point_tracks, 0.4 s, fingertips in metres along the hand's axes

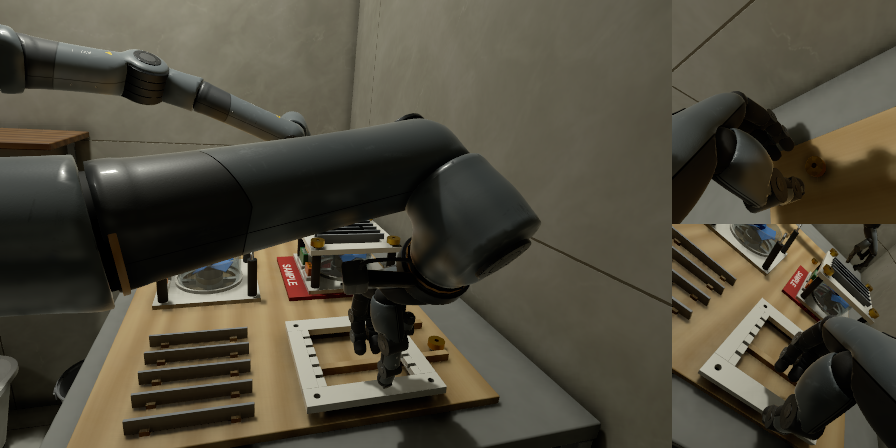R 45 150 438, -6 95 31, -26 -31 91, 38, tips 17 20 124, 26 74 125, 6 74 124, -13 40 66. L -27 -68 1101, -7 95 30, -86 9 -50, 30, tips 17 -24 124, 26 -70 124, 6 -70 124, -13 -41 66. Base. Camera 1171, 7 -95 -31
0: (386.1, 257.5, 0.401)
1: (384.9, 373.0, 0.411)
2: (366.4, 340.7, 0.464)
3 thumb: (0.017, 0.020, 0.124)
4 index: (0.026, 0.074, 0.125)
5 middle: (0.006, 0.074, 0.124)
6 ring: (-0.013, 0.040, 0.066)
10: (328.2, 156.5, 1.065)
11: (317.6, 199.6, 1.089)
12: (333.0, 198.5, 1.114)
13 thumb: (0.017, -0.024, 0.124)
14 index: (0.026, -0.070, 0.124)
15 middle: (0.006, -0.070, 0.124)
16 ring: (-0.013, -0.041, 0.066)
base: (0.000, 0.000, 0.000)

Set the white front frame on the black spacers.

0: (385.4, 256.7, 0.400)
1: (384.2, 372.0, 0.411)
2: (365.9, 340.0, 0.464)
5 middle: (0.006, 0.074, 0.125)
10: (328.0, 158.1, 1.066)
11: (317.6, 201.1, 1.090)
12: (333.0, 199.8, 1.115)
14 index: (0.025, -0.070, 0.124)
